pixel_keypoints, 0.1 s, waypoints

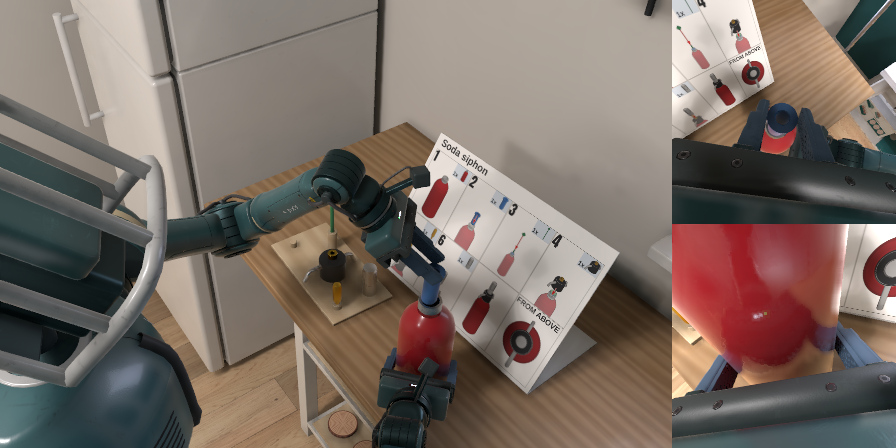R 151 239 1238, 26 -37 89, 96 17 -21, 92. L 146 63 1070, 69 62 38, -18 66 -73, 34. Base. Camera 1075, 0 -74 -67

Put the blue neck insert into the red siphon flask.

R574765500557695499614713501 L542516524592604529593573521 B500500500
